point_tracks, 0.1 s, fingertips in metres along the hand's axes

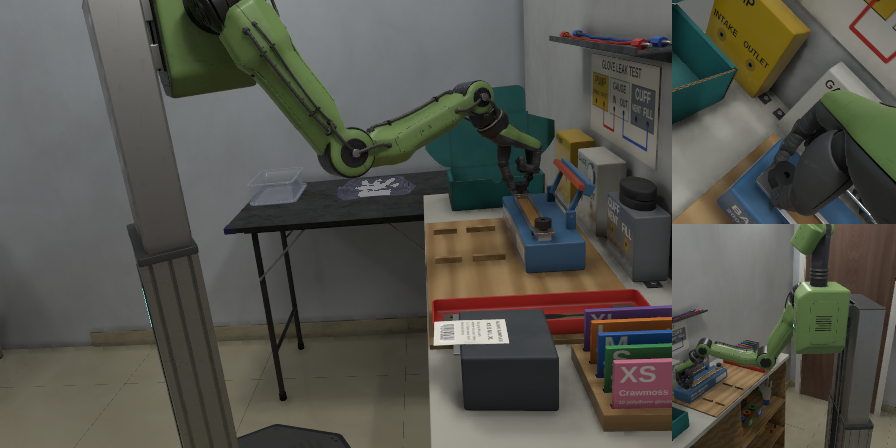R 391 -88 1265, 12 94 31, 97 -17 15, 10, tips 10 29 124, 20 64 126, 6 45 69, -10 41 61. Base. Camera 1317, -12 -94 -31
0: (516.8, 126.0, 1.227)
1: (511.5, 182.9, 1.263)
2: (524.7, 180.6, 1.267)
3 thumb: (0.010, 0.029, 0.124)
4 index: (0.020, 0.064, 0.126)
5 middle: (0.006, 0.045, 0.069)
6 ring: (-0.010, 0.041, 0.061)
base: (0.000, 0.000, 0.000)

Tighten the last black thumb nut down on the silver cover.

0: (517.6, 126.0, 1.224)
1: (514.5, 182.7, 1.260)
2: (523.2, 181.2, 1.263)
3 thumb: (0.020, 0.040, 0.121)
4 index: (0.016, 0.054, 0.123)
